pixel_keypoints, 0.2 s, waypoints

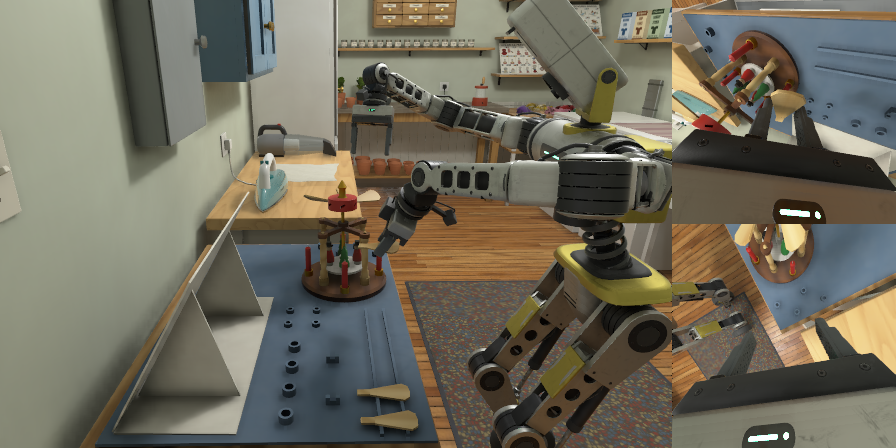R 96 -206 1291, -8 100 2, -97 -8 23, 83. L 99 44 986, -37 62 69, -28 64 -72, 31. Base. Camera 562, 0 -94 -35

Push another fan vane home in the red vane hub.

R536325500 L566448528543502547545493523 B500500500
